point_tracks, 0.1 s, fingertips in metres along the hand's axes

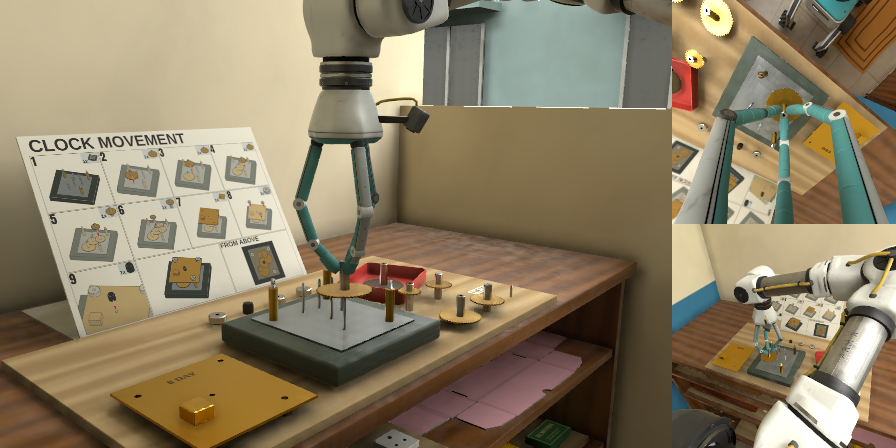R 10 47 757, -1 98 20, -60 15 -79, 7, tips 0 -10 200, 9 5 199, -8 5 200. Base. Camera 320, 0 -98 -20
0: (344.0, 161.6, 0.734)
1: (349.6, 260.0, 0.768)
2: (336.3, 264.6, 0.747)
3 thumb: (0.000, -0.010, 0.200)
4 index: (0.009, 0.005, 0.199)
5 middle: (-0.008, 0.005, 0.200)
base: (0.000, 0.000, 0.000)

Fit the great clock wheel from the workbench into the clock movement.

0: (344.7, 166.3, 0.737)
1: (348.6, 264.8, 0.768)
2: (338.8, 268.3, 0.752)
3 thumb: (0.000, -0.002, 0.197)
4 index: (0.001, 0.000, 0.195)
5 middle: (0.000, -0.001, 0.196)
